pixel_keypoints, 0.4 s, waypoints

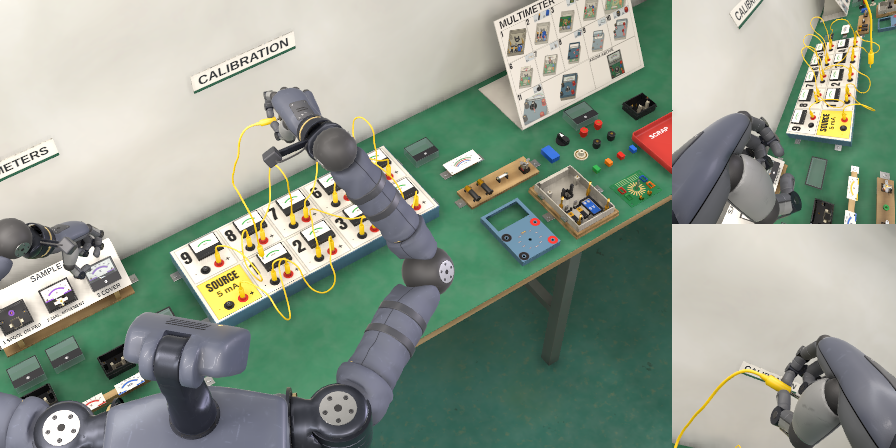R -117 -189 1813, -36 15 92, -31 -95 3, 0, tips 18 37 105, 19 56 107, 7 45 63, -11 43 56, -22 42 51. L -475 79 1935, 26 66 70, -34 74 -58, 11, tips 18 -28 107, 18 -66 108, 6 -44 74, -10 -40 66, -21 -39 59. Base. Camera 1894, -6 -63 -78

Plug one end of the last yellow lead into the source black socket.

R420282481400315482397299481t502517489i504481485m500500500r500500500l501499501 L231498500253570499263548501t500501500i500499500m500500500r500500500l500500500 B500500500
